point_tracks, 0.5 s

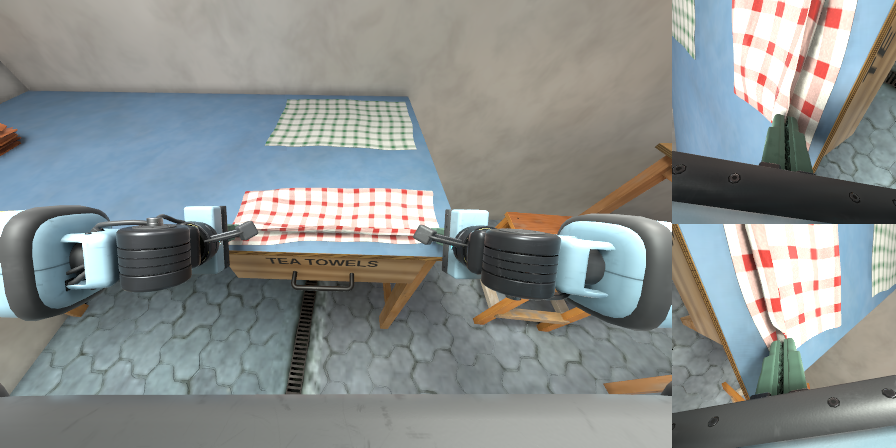R 214 21 473, -1 -11 99, 1 -99 -11, 2. L -219 14 480, 0 -12 99, 0 99 12, 2. Base. Head 0 52. Camera 1209, 0 -62 -78
0: (471.1, 244.8, 0.354)
1: (436.0, 238.4, 0.474)
2: (436.7, 227.9, 0.472)
10: (199.3, 240.4, 0.361)
11: (233.1, 234.6, 0.482)
12: (232.5, 224.4, 0.479)
base: (0.000, 0.000, 0.000)
head: (-0.001, 0.902)

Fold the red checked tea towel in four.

0: (474.6, 238.2, 0.345)
1: (437.9, 243.5, 0.465)
2: (438.3, 223.2, 0.465)
10: (196.1, 233.6, 0.352)
11: (231.1, 239.5, 0.472)
12: (230.9, 218.9, 0.471)
head: (-0.003, 0.900)
